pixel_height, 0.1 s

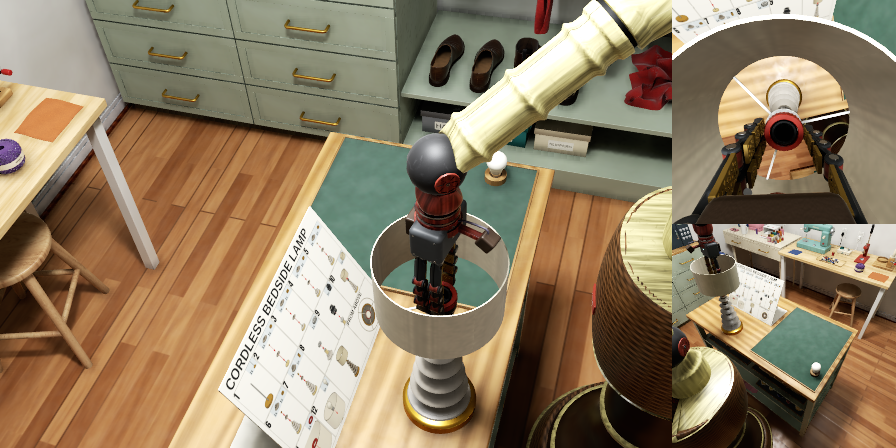R 71 1022 754, 2 100 -1, 52 0 85, 53. Base. Camera 1383, -7 75 66, 100 9 0

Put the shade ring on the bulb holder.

R438288362501558500497
